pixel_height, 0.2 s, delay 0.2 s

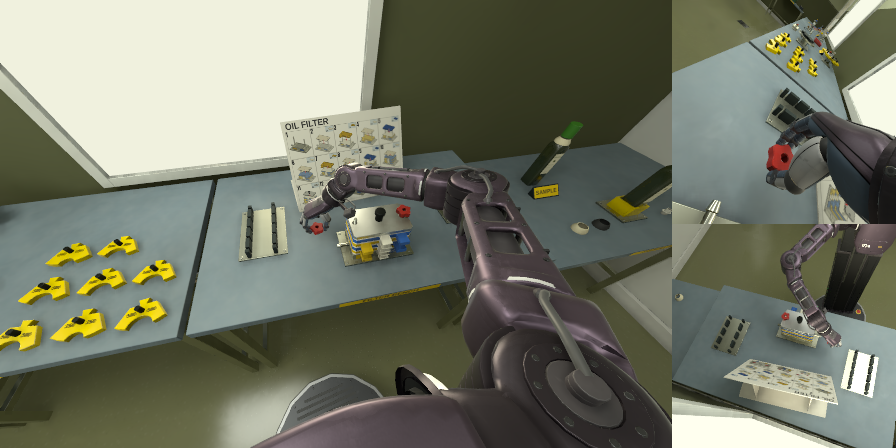R -56 521 418, 3 100 0, -100 3 -4, 31, tips 12 17 104, 20 60 105, 4 62 105, -8 33 50, -17 33 45. Base. Head -20 50. Camera 601, 0 77 64, 100 0 0

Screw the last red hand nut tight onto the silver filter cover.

R333209171502500502485t506541480i497478493m500477491r500500499l500500499 B500500500
